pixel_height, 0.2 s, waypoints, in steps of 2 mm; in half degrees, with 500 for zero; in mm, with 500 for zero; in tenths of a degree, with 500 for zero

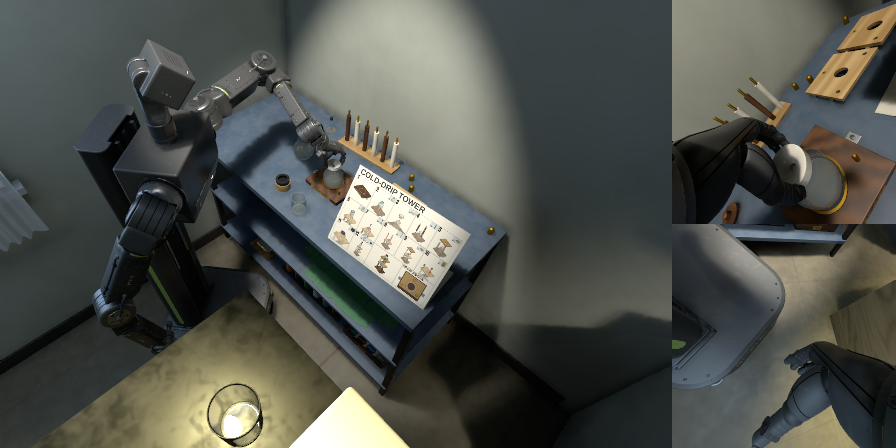R -553 1513 556, -61 78 15, 78 62 -8, 81, tips 13 -10 103, 18 89 104, 3 90 105, -11 90 102, -24 88 86. L 37 1050 1140, 0 100 0, -89 0 -45, 47, tips 13 -9 105, 20 -69 106, 5 -69 105, -8 -35 48, -18 -34 43. Base. Camera 1952, 3 78 63, 100 -4 0

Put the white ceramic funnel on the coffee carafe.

R172354220499500500500t500500500r500500500 L333162454501500501487t500500500i500500500r500500500l500500500 B500500500
